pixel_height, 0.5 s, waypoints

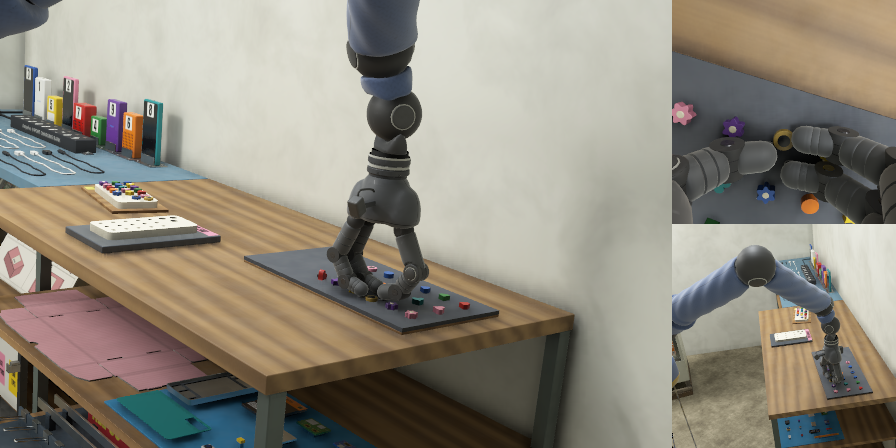R 94 414 1380, 0 100 0, -79 0 62, 7, tips 0 -17 159, 15 15 160, -15 9 160. Base. Camera 429, 2 22 97, 100 -9 0

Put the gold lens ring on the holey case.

R373275042500500500498t500501499i500499500m500500500 B500500500
